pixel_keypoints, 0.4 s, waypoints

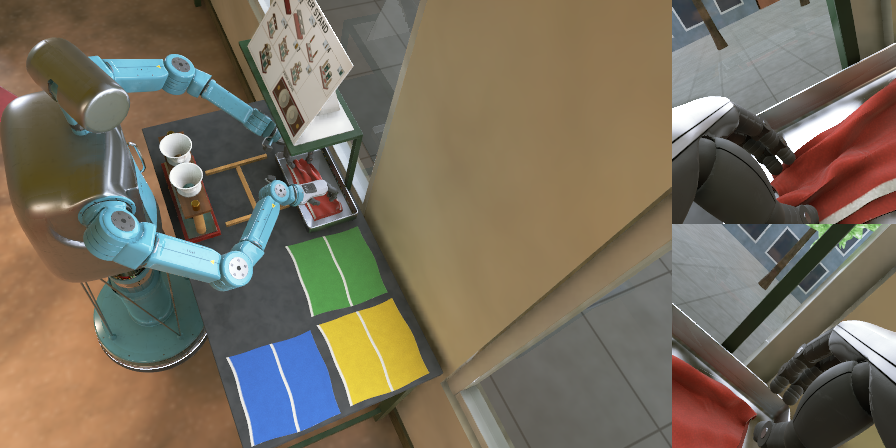R -40 -79 1677, 27 34 90, 88 -46 -8, 28, tips 15 26 124, 21 68 125, 4 68 125. L -124 -214 1820, 14 71 69, -92 35 -17, 42, tips 15 -19 124, 21 -75 125, 4 -76 125. Base. Camera 1500, 10 -50 -86

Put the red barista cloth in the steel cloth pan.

R475439500481466500492458500t500500500i500499500m500500500 L457366503454413503473403504t500500500i500501500m500500500 B500500500
